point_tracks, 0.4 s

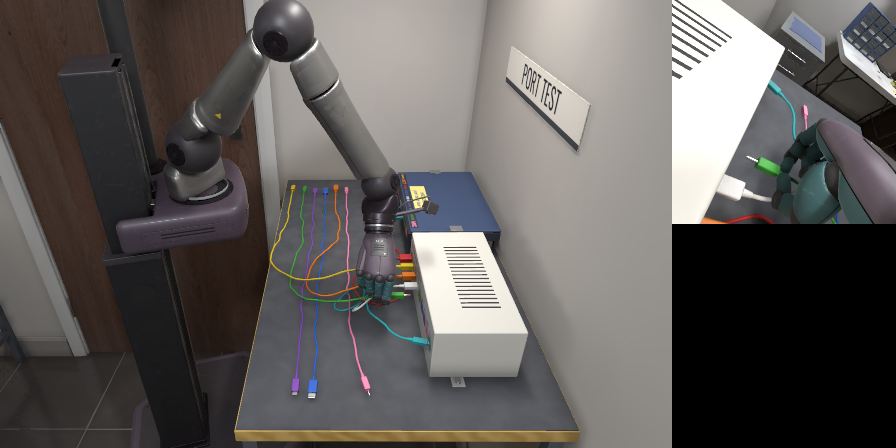R 101 154 1008, 5 85 52, -13 52 -84, 0, tips 17 38 106, 19 52 108, 7 45 62, -10 43 56, -22 41 51. Base. Camera 710, -1 -85 -52
0: (384.3, 249.8, 0.946)
1: (384.6, 295.2, 1.017)
2: (384.1, 301.6, 1.000)
3: (0.017, 0.038, 0.106)
4: (0.019, 0.052, 0.108)
5: (0.007, 0.045, 0.062)
6: (-0.010, 0.043, 0.056)
7: (-0.022, 0.041, 0.051)
base: (0.000, 0.000, 0.000)

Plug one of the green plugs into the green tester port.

0: (390.0, 250.6, 0.944)
1: (388.7, 295.7, 1.016)
2: (388.5, 302.1, 0.999)
3: (0.019, 0.048, 0.100)
4: (0.022, 0.041, 0.101)
5: (0.007, 0.045, 0.063)
7: (-0.021, 0.041, 0.052)
